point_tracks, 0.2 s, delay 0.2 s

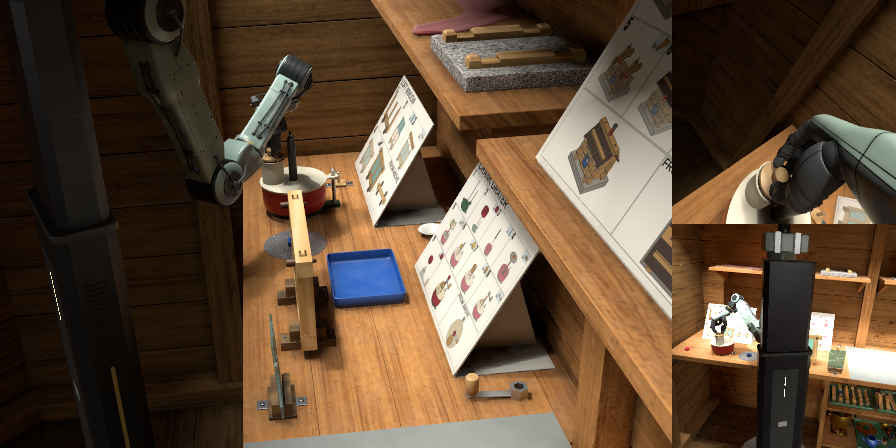R -167 -195 2159, 1 89 46, -43 -41 80, 20, tips 20 33 148, 31 71 150, 8 72 150, -13 51 67. Base. Camera 954, -4 -90 -44
0: (267.8, 102.5, 2.103)
1: (272.8, 149.7, 2.143)
2: (267.1, 144.4, 2.175)
3: (0.020, 0.033, 0.148)
4: (0.031, 0.071, 0.150)
5: (0.008, 0.072, 0.150)
6: (-0.013, 0.051, 0.067)
base: (0.000, 0.000, 0.000)

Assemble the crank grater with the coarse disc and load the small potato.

0: (267.8, 102.5, 2.103)
1: (273.7, 150.5, 2.138)
2: (266.1, 143.5, 2.180)
3: (0.020, 0.026, 0.148)
4: (0.031, 0.081, 0.150)
5: (0.008, 0.082, 0.150)
6: (-0.013, 0.050, 0.070)
